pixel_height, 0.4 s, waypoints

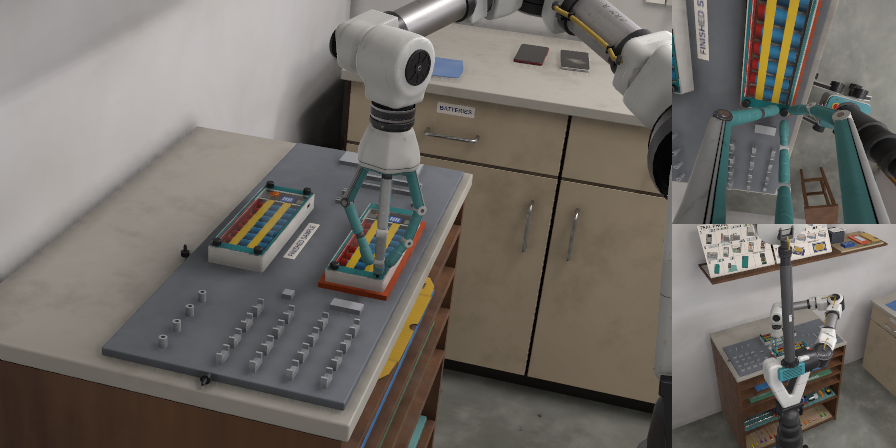R 107 693 1338, 0 100 0, 83 0 -56, 18, tips 0 -15 200, 13 8 199, -13 8 199. Base. Camera 757, 3 43 90, 100 -7 0

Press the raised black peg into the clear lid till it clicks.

R378257068499500500499t500501500i500500500m500500500 B500500500
